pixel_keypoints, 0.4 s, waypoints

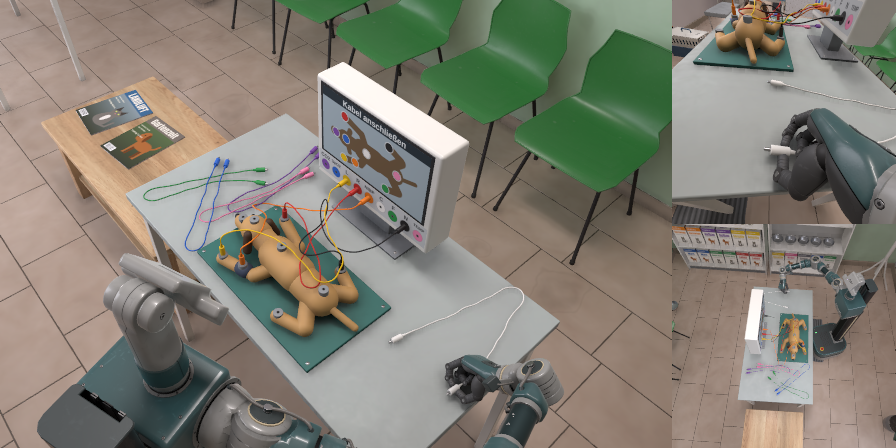R 262 371 1293, -45 71 54, -33 -70 64, 1, tips 17 35 106, 22 57 107, 6 44 64, -10 41 57, -22 42 52. Base. Camera 1209, 0 -67 -74

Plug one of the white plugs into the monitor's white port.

R641667471618718483615710479t501506497i498494497m500501499r500502499l500500500 B500500500
